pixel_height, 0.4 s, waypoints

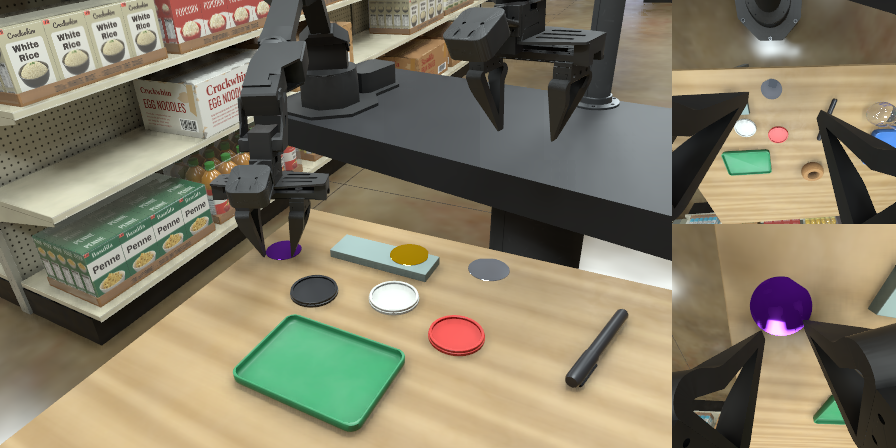R -113 400 649, -3 99 -13, 99 2 -13, 38. L 194 232 603, 5 100 -1, 67 -4 -74, 66. Camera 415, -4 49 87, 100 8 0

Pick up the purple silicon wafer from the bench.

R285237014502488500501 L524125183500500500500
